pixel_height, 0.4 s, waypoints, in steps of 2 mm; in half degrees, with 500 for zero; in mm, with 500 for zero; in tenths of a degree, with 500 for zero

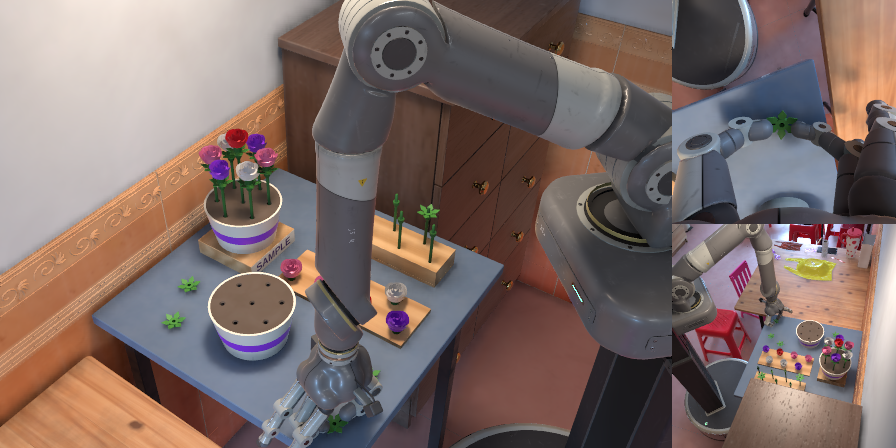R -6 1037 714, -4 100 -3, -84 -5 -54, 21, tips 0 -26 157, 30 111 168, 0 19 160, -30 110 168. Base. Camera 1827, 0 65 76, 100 0 0

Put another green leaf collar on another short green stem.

R335404415501500500486t500505499i500494504m500493497r500498502 B500500500
